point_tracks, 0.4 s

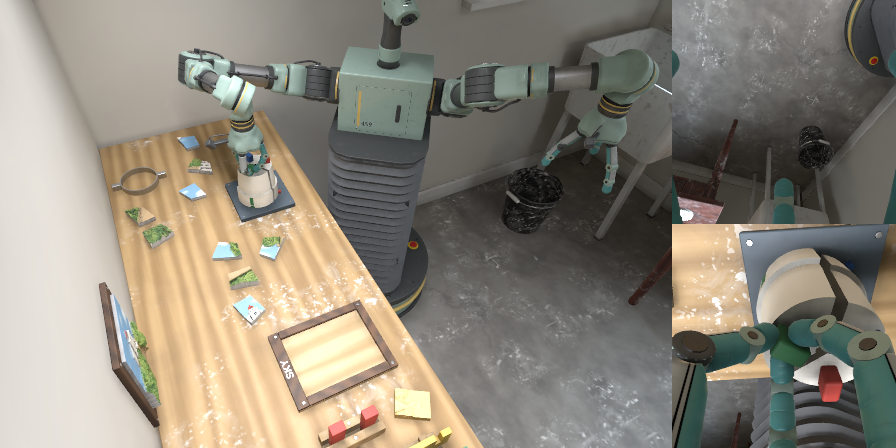R -239 -152 1290, -2 65 76, 13 -75 65, 11, tips 0 -12 144, 12 5 144, -13 6 144. L 582 -139 1095, -2 68 73, -98 -15 10, 142, tips 0 82 147, 71 -41 147, -71 -41 147. Base. Camera 994, 2 -68 -73
0: (243.5, 133.9, 1.199)
1: (247.8, 172.1, 1.280)
2: (250.5, 164.7, 1.300)
3: (0.000, -0.012, 0.144)
4: (0.012, 0.005, 0.144)
5: (-0.013, 0.006, 0.144)
10: (604.2, 121.6, 1.007)
11: (546.1, 159.9, 1.103)
12: (617.4, 169.0, 1.086)
13: (0.000, 0.082, 0.147)
14: (0.071, -0.041, 0.147)
15: (-0.071, -0.041, 0.147)
base: (0.000, 0.000, 0.000)

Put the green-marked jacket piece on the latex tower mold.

0: (244.9, 132.2, 1.211)
1: (248.7, 171.7, 1.288)
2: (252.9, 160.6, 1.317)
3: (0.000, 0.012, 0.127)
4: (-0.023, -0.012, 0.114)
5: (0.022, -0.012, 0.113)
10: (604.3, 121.7, 1.007)
11: (546.1, 159.9, 1.103)
12: (617.4, 169.1, 1.086)
